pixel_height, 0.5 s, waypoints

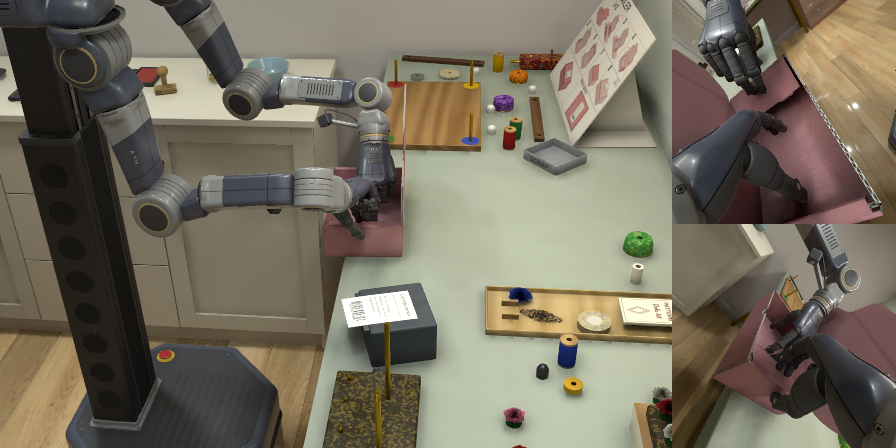R 7 912 1426, 37 91 17, 13 -24 96, 30, tips 14 21 124, 24 67 126, 6 65 125, -10 40 66, -21 39 60. L 27 963 1558, 0 100 -2, 2 2 100, 89, tips 16 5 125, 24 -96 126, 6 -101 124, -10 -41 58, -21 -40 53. Base. Camera 978, -2 54 84, 100 4 0

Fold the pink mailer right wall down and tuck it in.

R357233044457501501489t502508499i499496499m500497499r500500498l500500498 L367213005502500501486t500492502i500502500m500506501r499497498l500499498 B500500500
